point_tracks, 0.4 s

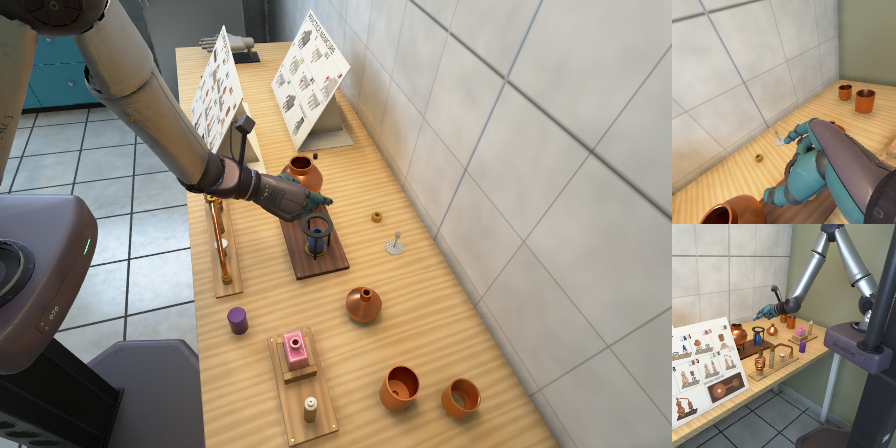R -51 -68 770, 41 -8 91, 81 48 -32, 50, tips 15 2 125, 15 91 126, 7 44 73, -10 41 63, -22 40 58. Base. Camera 724, 8 -66 -75
0: (279.6, 191.2, 0.661)
1: (297.8, 183.5, 0.781)
2: (324.0, 198.6, 0.759)
3: (0.015, 0.002, 0.125)
4: (0.015, 0.091, 0.126)
5: (0.007, 0.044, 0.073)
6: (-0.010, 0.041, 0.063)
7: (-0.022, 0.040, 0.058)
base: (0.000, 0.000, 0.000)

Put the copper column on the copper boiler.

0: (308.6, 234.1, 0.601)
1: (327.0, 219.5, 0.720)
2: (354.9, 238.7, 0.695)
5: (0.007, 0.044, 0.074)
6: (-0.010, 0.040, 0.065)
7: (-0.021, 0.040, 0.059)
